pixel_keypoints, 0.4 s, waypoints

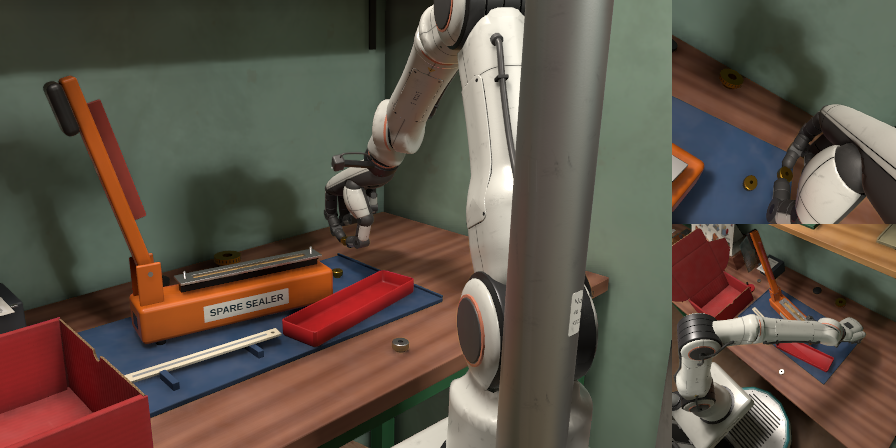R 23 42 1322, -1 95 32, -49 -28 82, 6, tips 24 47 154, 25 85 156, 9 64 89, -15 61 79, -31 60 72. Camera 507, -1 -95 -30

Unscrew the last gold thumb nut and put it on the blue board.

R515482516517569519512564515t501509496i501493497m500500500r500501500l501499500
